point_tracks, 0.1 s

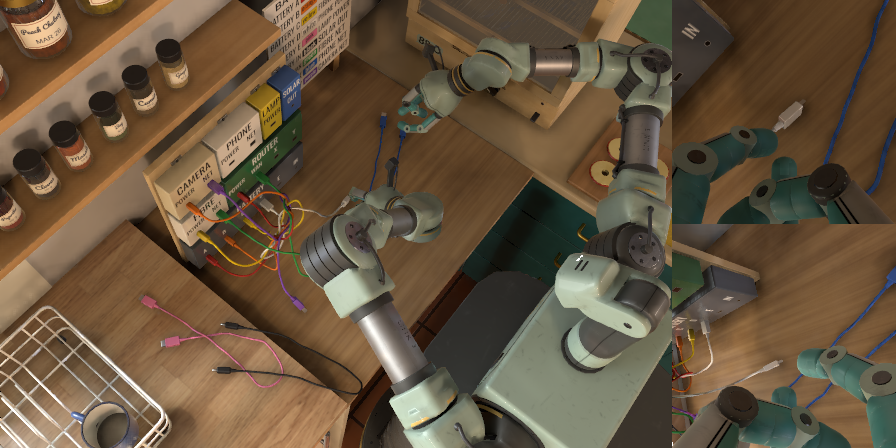R 137 -230 1388, -66 30 69, 75 35 57, 28, tips 0 29 102, 17 9 147, -16 9 147. L 54 -49 1421, -43 -15 89, 82 -48 32, 21, tips 0 -28 102, 12 -7 147, -12 -6 147. Base. Camera 1333, 2 -45 -89
0: (443.9, 89.2, 1.305)
1: (391.9, 108.8, 1.374)
2: (407.7, 119.0, 1.402)
3: (0.000, 0.029, 0.102)
4: (0.017, 0.009, 0.147)
5: (-0.016, 0.009, 0.147)
10: (387.9, 207.7, 1.314)
11: (367.5, 196.1, 1.427)
12: (352.2, 204.9, 1.414)
13: (0.000, -0.028, 0.102)
14: (0.012, -0.007, 0.147)
15: (-0.012, -0.006, 0.147)
base: (0.000, 0.000, 0.000)

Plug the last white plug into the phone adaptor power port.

0: (443.9, 88.9, 1.305)
1: (391.8, 108.5, 1.374)
2: (407.7, 118.7, 1.402)
5: (-0.016, 0.010, 0.147)
10: (385.5, 217.7, 1.348)
11: (365.3, 202.3, 1.458)
12: (349.5, 208.5, 1.444)
13: (0.000, -0.028, 0.100)
15: (-0.012, -0.006, 0.146)
